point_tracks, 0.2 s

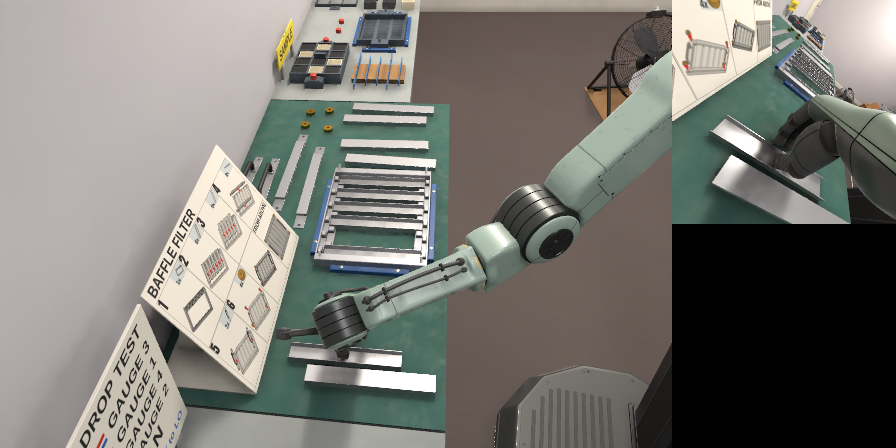R 18 234 1156, 6 73 68, 15 -68 72, 14, tips 19 40 148, 30 73 150, 8 73 150, -13 48 80. Base. Camera 976, -6 -74 -67
0: (340.9, 303.8, 1.075)
1: (343.1, 351.0, 1.143)
2: (345.5, 336.5, 1.168)
3: (0.019, 0.040, 0.148)
4: (0.030, 0.073, 0.150)
5: (0.008, 0.073, 0.150)
6: (-0.013, 0.048, 0.080)
base: (0.000, 0.000, 0.000)

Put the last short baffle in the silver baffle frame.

0: (341.0, 305.2, 1.077)
1: (343.1, 352.2, 1.146)
2: (345.4, 337.9, 1.170)
5: (0.008, 0.072, 0.150)
6: (-0.013, 0.049, 0.080)
